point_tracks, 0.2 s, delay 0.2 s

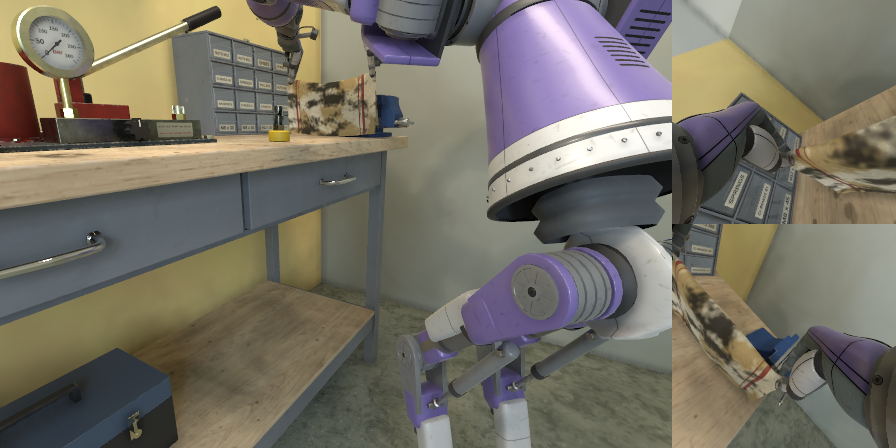R 103 -427 993, 1 96 27, 22 -26 94, 0, tips 14 38 123, 17 55 124, 6 45 63, -10 43 56. L -142 -468 1132, -21 79 58, -13 57 -81, 0, tips 15 -37 125, 16 -53 126, 6 -45 63, -10 -43 55. Camera 939, 1 -96 -27
0: (371.9, 24.9, 0.961)
1: (370.9, 71.7, 0.984)
2: (371.7, 72.7, 1.003)
3: (0.014, 0.038, 0.123)
4: (0.017, 0.055, 0.124)
5: (0.006, 0.045, 0.063)
6: (-0.010, 0.043, 0.056)
10: (296.2, 37.3, 1.062)
11: (290.1, 78.7, 1.124)
12: (291.6, 77.3, 1.140)
13: (0.015, -0.037, 0.125)
14: (0.016, -0.053, 0.126)
15: (0.006, -0.045, 0.063)
16: (-0.010, -0.043, 0.055)

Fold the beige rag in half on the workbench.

0: (371.9, 24.9, 0.961)
1: (370.9, 71.6, 0.984)
2: (371.8, 72.6, 1.003)
3: (0.018, 0.066, 0.110)
4: (0.022, 0.029, 0.111)
10: (296.2, 37.2, 1.062)
11: (290.2, 78.7, 1.124)
12: (291.6, 77.2, 1.140)
13: (0.019, -0.072, 0.109)
14: (0.023, -0.021, 0.108)
16: (-0.010, -0.043, 0.056)
